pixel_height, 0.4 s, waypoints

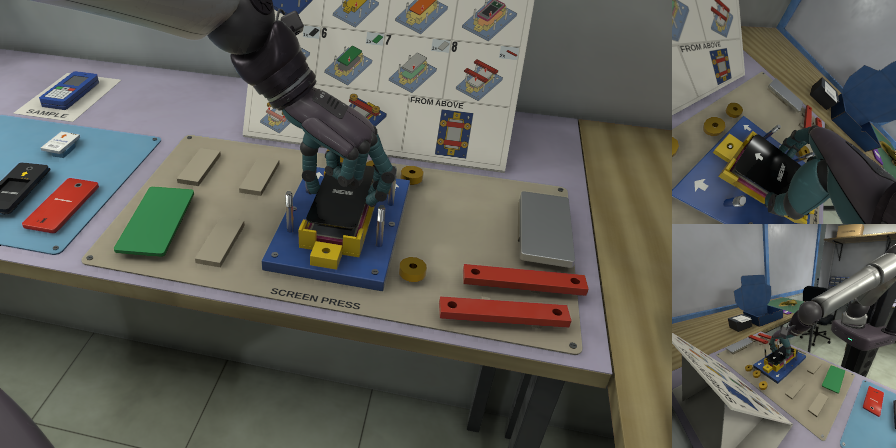R 16 444 631, 0 100 -4, 97 -1 -23, 59, tips 15 10 124, 24 84 125, 7 84 125, -10 41 60, -22 40 54. Camera 503, 1 62 78, 100 -2 0

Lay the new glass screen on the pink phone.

R342193051500500500486t500505500i500498500m500499500r500499501l500500500
